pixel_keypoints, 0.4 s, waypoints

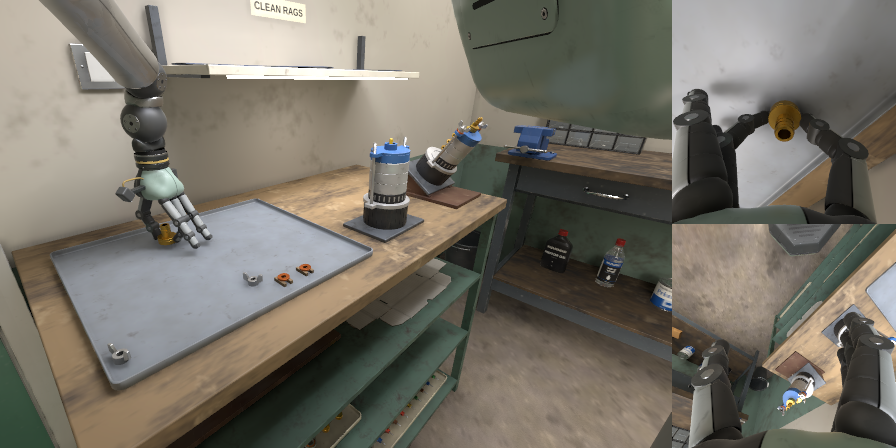R 392 -257 552, -2 92 40, -100 -1 -2, 126, tips 0 -75 145, 23 74 147, 0 74 147, -23 74 147. L -364 21 722, -1 92 39, -96 -12 25, 32, tips 0 27 144, 23 -88 141, 0 -23 146, -23 -84 143. Base. Camera 343, 2 -92 -40

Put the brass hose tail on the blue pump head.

R760140499780267499693265499 L333395447335481446352483458t500492498i500506503m500511497r500495496 B500500500
